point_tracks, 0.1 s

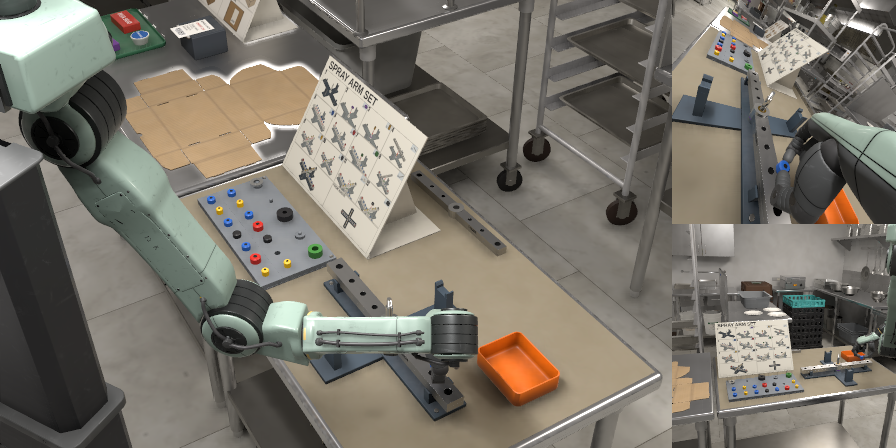R 183 252 1590, 4 73 68, 11 -68 73, 5, tips 22 39 128, 24 72 130, 8 54 76, -13 51 67. Base. Camera 1265, -4 -78 -62
0: (439.7, 319.9, 1.508)
1: (437.1, 369.9, 1.581)
2: (437.5, 358.9, 1.598)
3: (0.022, 0.039, 0.128)
4: (0.024, 0.072, 0.130)
5: (0.008, 0.054, 0.076)
6: (-0.013, 0.051, 0.067)
base: (0.000, 0.000, 0.000)

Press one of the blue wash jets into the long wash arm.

0: (440.1, 321.3, 1.509)
1: (438.0, 370.4, 1.583)
2: (438.3, 361.5, 1.597)
3: (0.024, 0.052, 0.122)
4: (0.026, 0.059, 0.123)
5: (0.008, 0.053, 0.076)
